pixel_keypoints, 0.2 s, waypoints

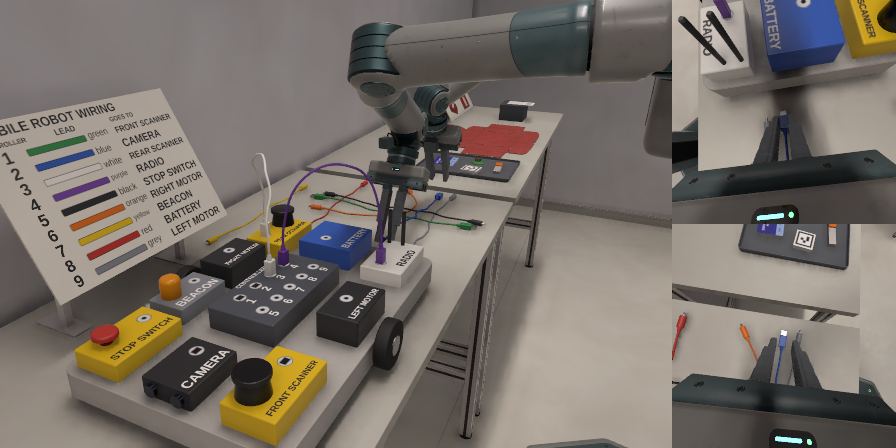R 288 -137 1522, 21 66 73, 90 17 -41, 28. L 108 31 1203, -21 98 -3, -89 -18 42, 16. Base. Camera 542, 0 -92 -39

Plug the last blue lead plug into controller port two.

R594392487591430495607433495 L556435482544514497553517503 B500500500
